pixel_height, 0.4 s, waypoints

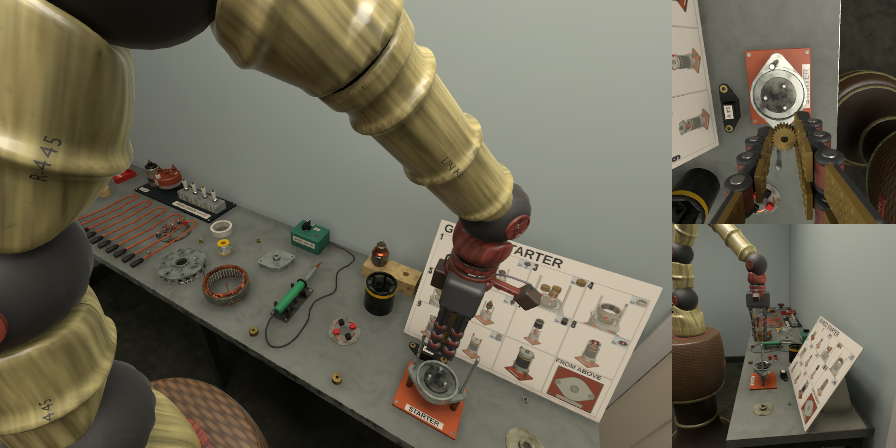R 203 501 337, 0 100 0, -50 0 -87, 20. Base. Camera 710, 1 60 80, 100 -2 0

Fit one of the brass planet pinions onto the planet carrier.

R433365128499500500491 B500500500
